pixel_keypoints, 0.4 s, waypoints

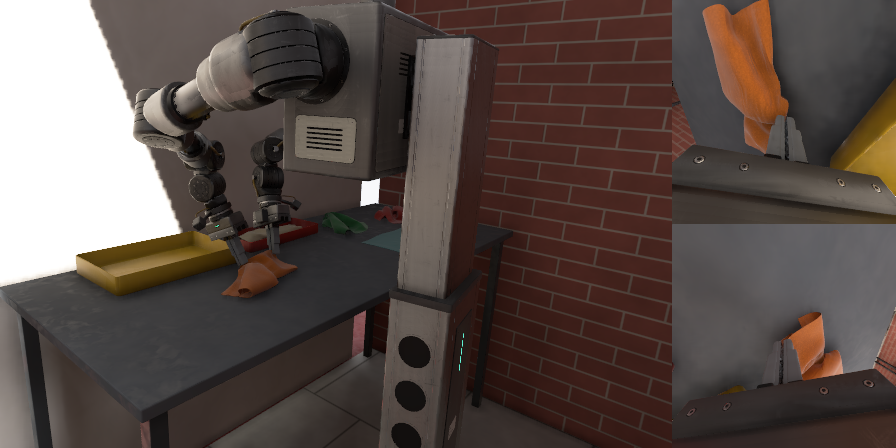R -173 74 1313, 11 98 -16, 72 -19 -66, 2. L -247 93 1226, 38 91 15, -72 19 66, 2. Base. Camera 448, 4 -97 -25

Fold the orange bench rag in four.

R430482514433544510436543514 L383496517402558511405557516 B500500500
